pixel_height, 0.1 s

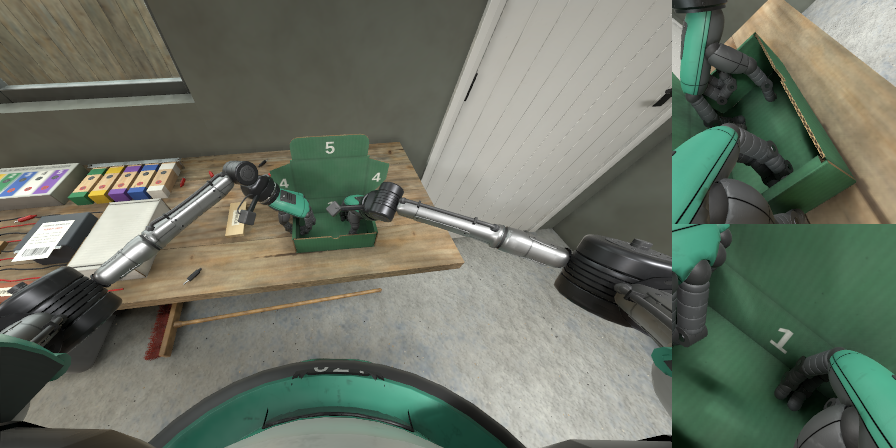R 37 517 399, -12 99 -4, -24 1 97, 45, tips 17 18 124, 23 79 125, 6 76 123, -10 41 65, -21 40 59. L -108 503 374, -7 100 2, -99 -6 -12, 12, tips 15 -33 124, 23 -60 123, 8 -60 122, -9 -43 51, -22 -42 51. Base. Head 1 50. Camera 534, 0 79 62, 100 0 0

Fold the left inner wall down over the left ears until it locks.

R349228000498501500504t498498501i500500500m500503502r500500500l500500499 L297231017497500499526t500517499i500484501m499484502r499502508l500501503 B500500500 E500500
